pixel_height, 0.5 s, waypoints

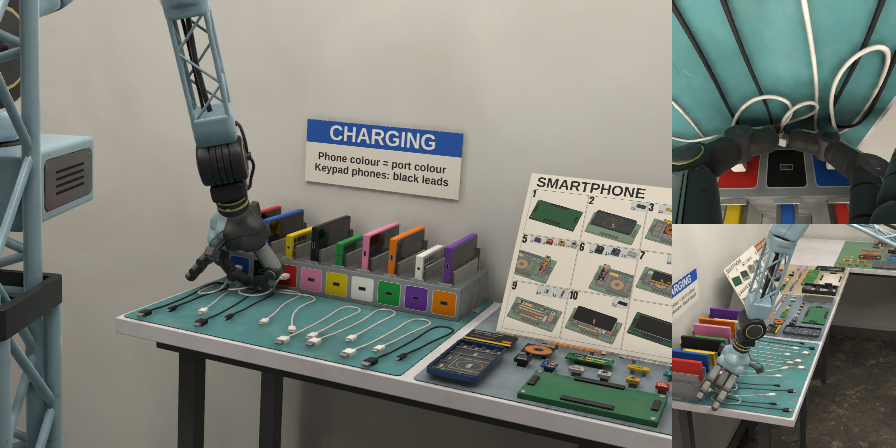R -138 481 1758, 19 91 37, -86 -3 51, 9, tips 0 -17 158, 30 125 157, 0 15 160, -30 125 157. Camera 495, 1 20 98, 100 -5 0

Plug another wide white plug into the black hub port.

R251283013500500500491t500507500i500500500m500492500r500500500
